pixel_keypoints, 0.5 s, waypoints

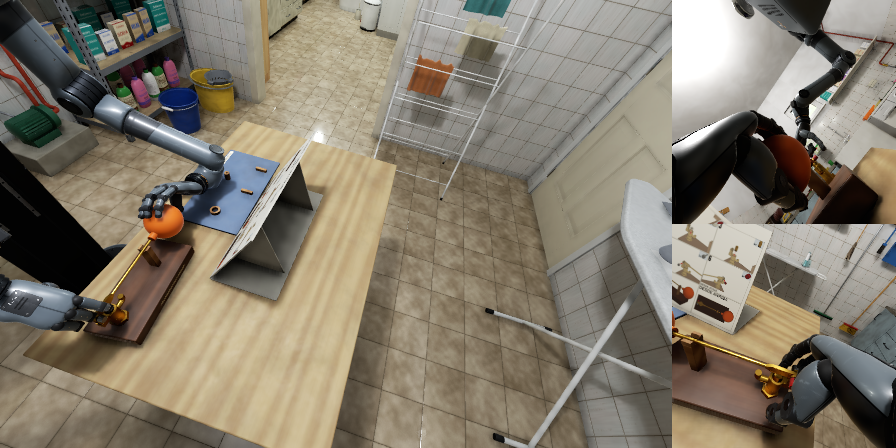R -506 170 575, -6 39 92, 94 32 -8, 32, tips 17 13 124, 27 80 125, 6 44 75, -13 40 67. L -455 -11 731, -11 94 -32, 18 33 93, 82, tips 17 2 124, 28 -95 125, 6 -99 124, -17 -94 121. Base. Camera 1510, 13 -61 -78

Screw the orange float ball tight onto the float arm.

R201608500245616499264627500t500500500i500500500m500501499r500501499 L336433509343501487310485519t499493501i500503501m500505500r500501500 B500500500
